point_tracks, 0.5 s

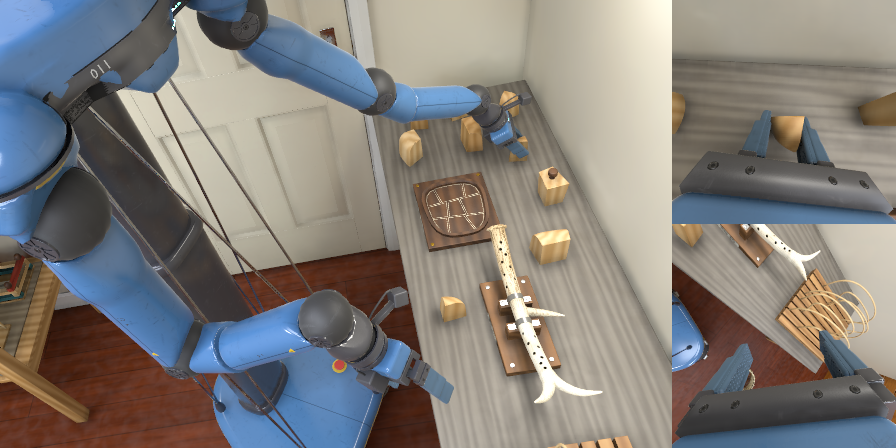R 129 252 870, 64 56 53, 64 -1 -77, 94. L 491 -207 1474, 69 42 59, -2 83 -56, 37. Base. Camera 1130, -17 -62 -77
0: (371.1, 350.1, 0.807)
1: (391.3, 375.8, 0.914)
2: (446.2, 391.4, 0.826)
10: (496.0, 121.6, 1.403)
11: (521.2, 153.4, 1.458)
12: (517.7, 137.5, 1.490)
base: (0.000, 0.000, 0.000)

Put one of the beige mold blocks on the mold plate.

0: (371.1, 350.1, 0.807)
1: (391.4, 375.8, 0.914)
2: (446.3, 391.4, 0.826)
10: (496.0, 121.7, 1.403)
11: (521.1, 152.2, 1.460)
12: (518.0, 138.5, 1.488)
